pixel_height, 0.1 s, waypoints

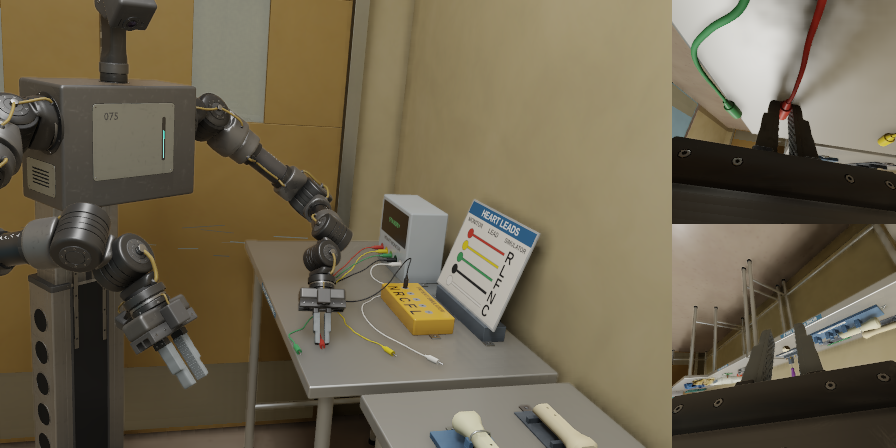R -181 514 932, 60 76 -24, 38 0 93, 24. L 24 672 1437, 8 79 -61, 99 0 12, 12. Base. Camera 688, 2 26 97, 100 -9 0

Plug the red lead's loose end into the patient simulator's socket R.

R192374174500501500500 L322331032500500500488 B500500500
